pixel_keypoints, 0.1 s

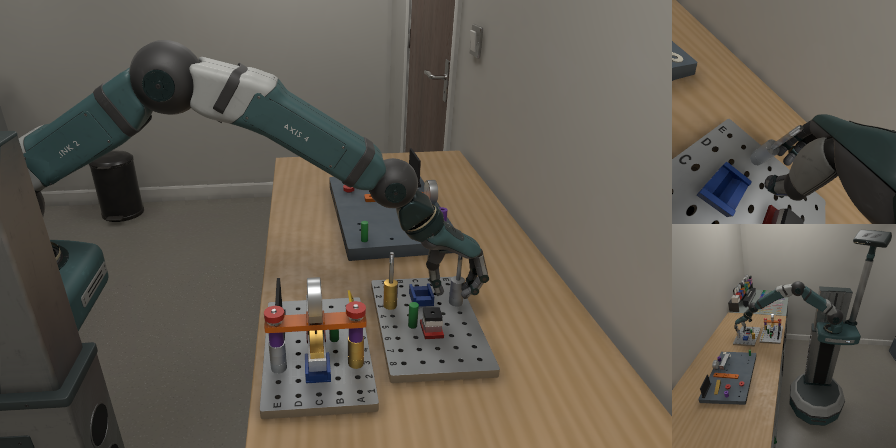R 203 111 920, 2 89 46, 100 -3 2, 30, tips 15 25 124, 21 72 126, 4 67 124. Base. Camera 596, -2 -89 -46

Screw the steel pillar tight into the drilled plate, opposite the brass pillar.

R635502503616592503641591503t500500500i499495500m500501501
